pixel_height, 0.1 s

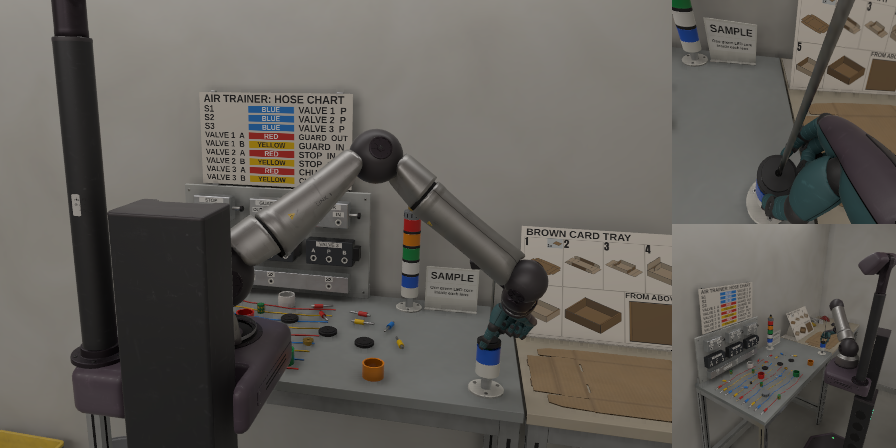R 334 520 1129, -33 91 26, 62 0 78, 30, tips 15 14 125, 14 74 125, 7 44 68, -10 41 61, -22 40 55. Base. Camera 641, 0 24 97, 100 -1 0

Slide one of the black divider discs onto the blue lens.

R490339116500500500485t501505500i501496499m500500500r500500500l500500500 B500500500
